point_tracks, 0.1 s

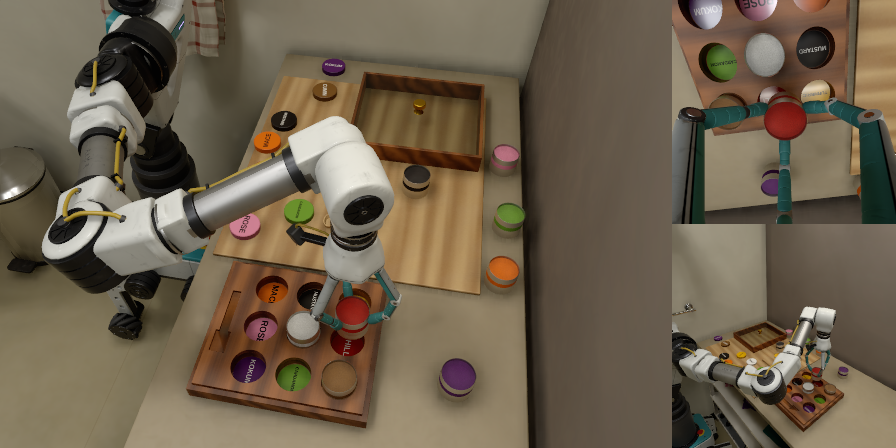R 25 139 883, 1 62 78, 75 -52 40, 46, tips 0 -28 198, 27 17 199, -25 16 199. Base. Camera 870, -1 -63 -78
0: (352.2, 269.4, 0.789)
1: (335.3, 325.1, 0.870)
2: (366.9, 300.1, 0.897)
3: (0.000, -0.028, 0.198)
4: (0.027, 0.017, 0.199)
5: (-0.025, 0.016, 0.199)
base: (0.000, 0.000, 0.000)

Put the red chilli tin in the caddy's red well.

0: (347.9, 281.2, 0.787)
1: (334.8, 333.3, 0.870)
2: (359.7, 314.1, 0.891)
3: (0.000, 0.003, 0.187)
4: (-0.015, -0.011, 0.180)
5: (0.016, -0.009, 0.180)
